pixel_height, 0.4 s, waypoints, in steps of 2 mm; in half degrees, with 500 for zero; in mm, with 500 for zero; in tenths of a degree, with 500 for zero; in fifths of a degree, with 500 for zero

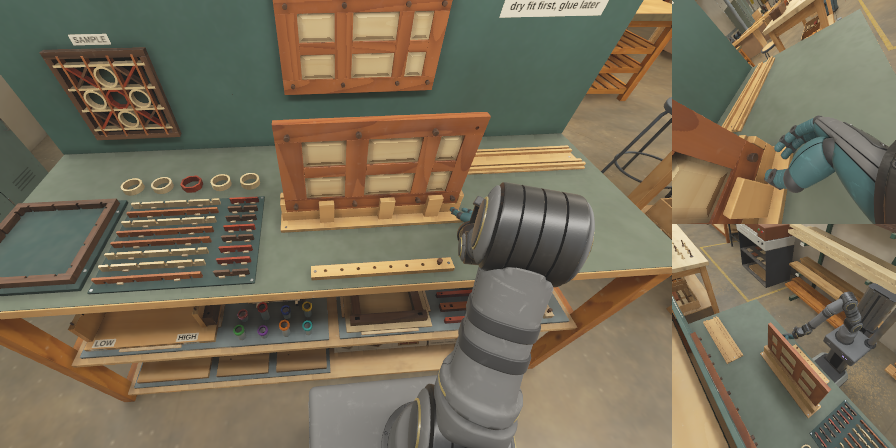R 318 569 555, -31 30 90, 88 44 15, 24, tips 12 21 104, 20 58 105, 5 57 105. Base. Head -5 48. Camera 1494, 0 74 67, 100 0 0

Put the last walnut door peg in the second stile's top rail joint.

R454224464445462459501t500500500i500500500m500500500 B500500500 E499500
